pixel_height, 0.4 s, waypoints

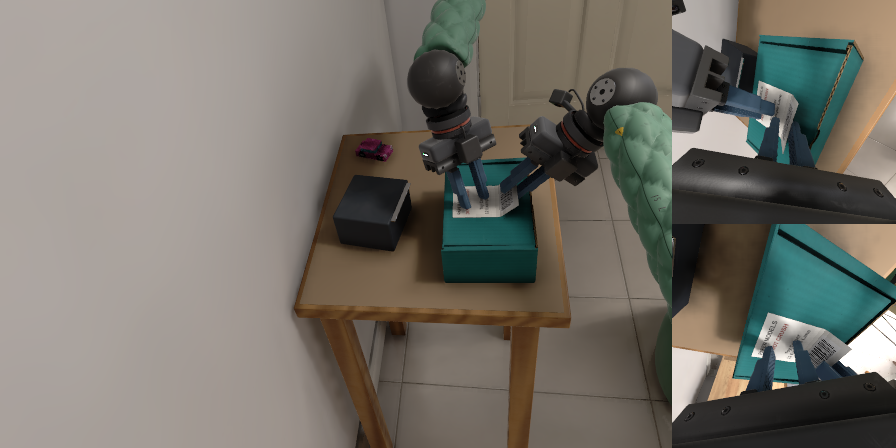R 100 655 682, 19 93 -33, 89 -2 45, 26. L 163 642 675, -66 74 10, 73 67 -12, 14. Camera 755, -14 69 70, 98 20 0

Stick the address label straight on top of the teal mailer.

R472196098500500500501 L522186114500500500500
